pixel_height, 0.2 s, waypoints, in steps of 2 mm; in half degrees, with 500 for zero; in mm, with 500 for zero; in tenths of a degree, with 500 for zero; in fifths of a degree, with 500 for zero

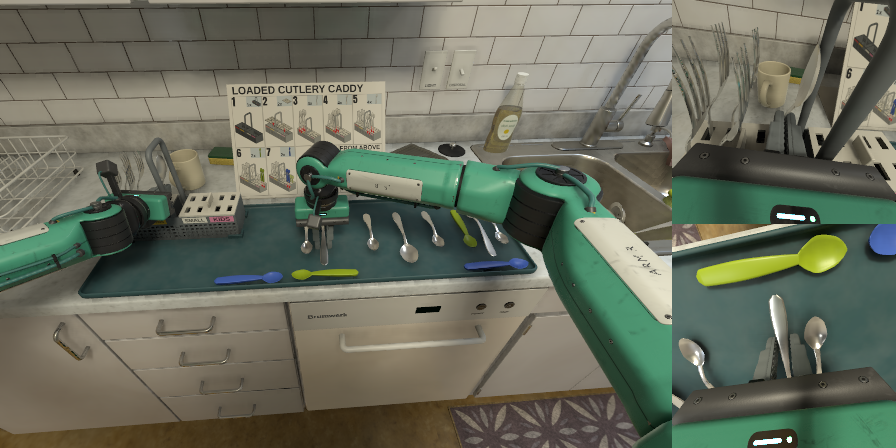R -29 513 516, 1 100 1, -100 1 -8, 17. L -401 421 599, -1 27 96, 100 5 -1, 2. Base. Head -3 41. Camera 1445, 0 66 75, 100 0 0

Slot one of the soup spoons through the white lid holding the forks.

R322242466500500500497 L163188512500500500498 B500500500
